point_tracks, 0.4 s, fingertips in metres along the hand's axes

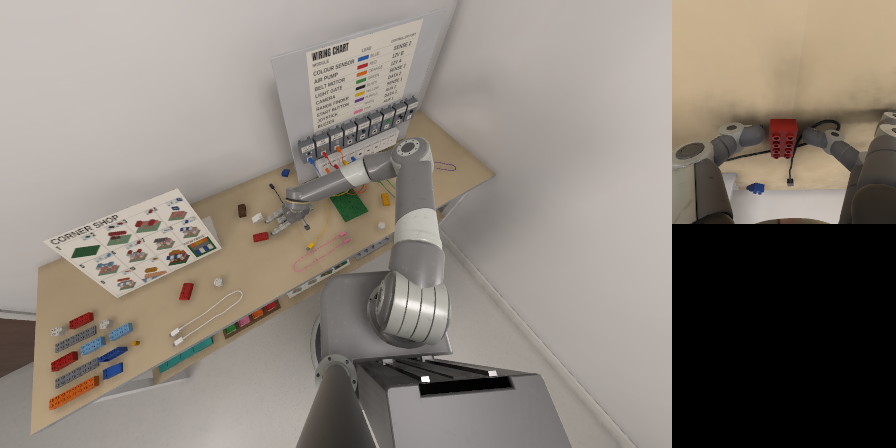R -192 -36 1059, -21 20 96, -86 42 -27, 46, tips 0 -36 158, 30 124 158, 0 33 160, -30 125 157. Base. Head -4 62. Camera 924, 0 -47 -88
0: (295.3, 208.8, 0.944)
1: (300.7, 212.5, 1.068)
2: (288.0, 218.3, 1.050)
3 thumb: (0.000, -0.036, 0.158)
4 index: (0.030, 0.124, 0.158)
5 middle: (0.000, 0.033, 0.160)
6 ring: (-0.030, 0.125, 0.157)
base: (0.000, 0.000, 0.000)
head: (-0.070, 1.081)

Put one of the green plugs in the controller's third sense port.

0: (295.3, 208.8, 0.944)
1: (298.6, 213.5, 1.065)
2: (290.1, 217.3, 1.053)
3 thumb: (0.000, -0.025, 0.158)
4 index: (0.030, 0.125, 0.157)
5 middle: (0.000, 0.021, 0.160)
head: (-0.068, 1.081)
